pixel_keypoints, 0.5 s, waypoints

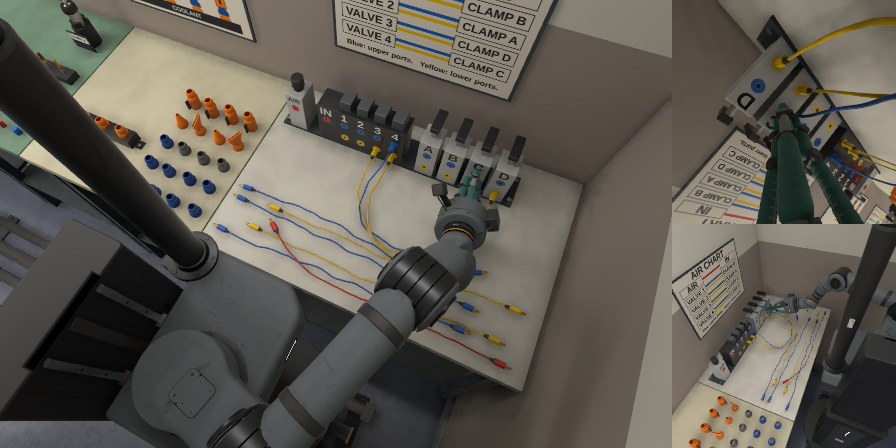R 316 -101 996, 37 -61 71, -11 73 68, 15. Base. Camera 979, -5 -41 -91

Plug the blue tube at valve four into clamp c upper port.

R626479500638421496632445504 B500500500
